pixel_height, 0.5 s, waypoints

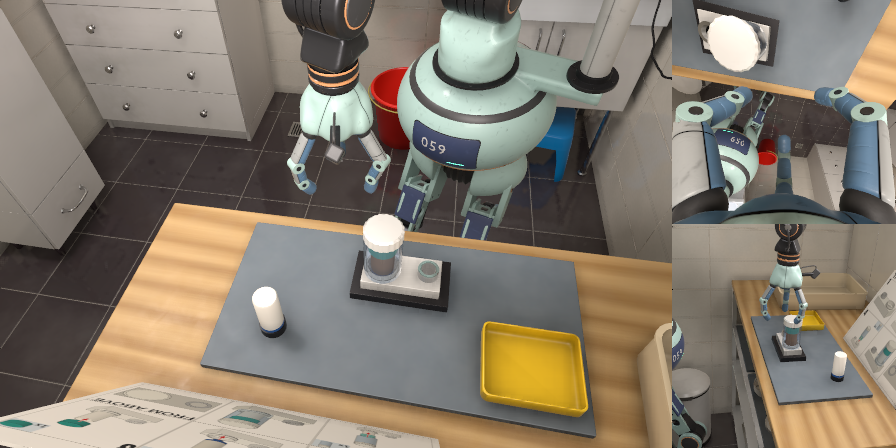R -21 477 503, 0 100 1, -86 -1 51, 78, tips 0 -48 147, 40 23 147, -40 24 147. Base. Camera 670, -4 76 65, 100 5 0

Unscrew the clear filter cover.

R373205188499618500501t500500500i501501500m499501500
